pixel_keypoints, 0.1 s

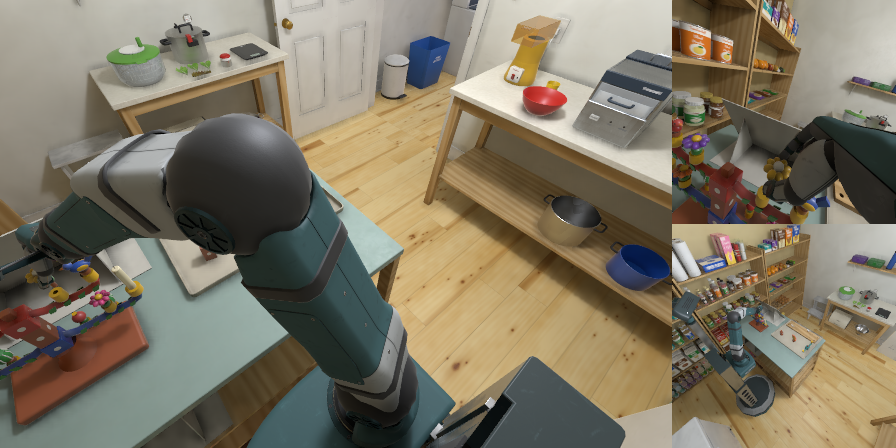R -537 86 564, -46 72 52, -67 -67 34, 23, tips 15 20 125, 15 71 126, 6 45 64. Base. Head -40 49. Camera 776, 0 -66 -75

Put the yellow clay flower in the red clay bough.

R201501499207579503201563494t501508499i501493499m500500500 B500500500
